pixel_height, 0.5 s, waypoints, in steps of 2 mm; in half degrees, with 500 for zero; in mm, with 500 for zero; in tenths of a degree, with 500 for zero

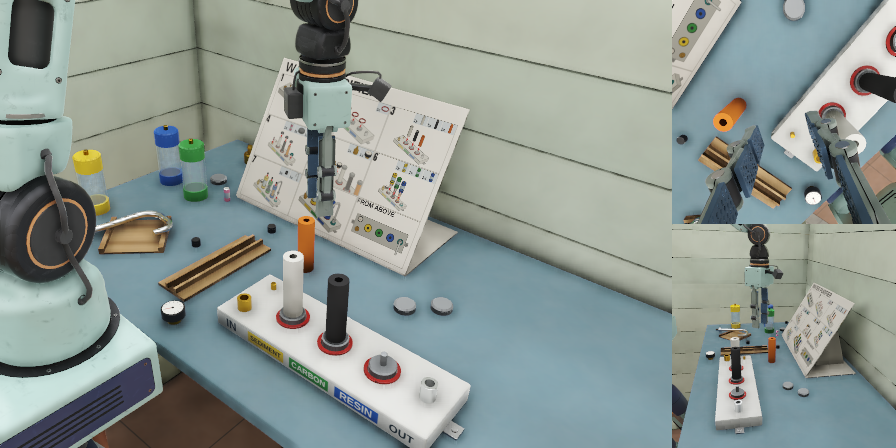R -7 425 785, 1 100 0, 27 0 -96, 48. Base. Camera 1471, 2 52 85, 100 -4 0

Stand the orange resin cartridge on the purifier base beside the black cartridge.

R308194498500489500500 B500500500
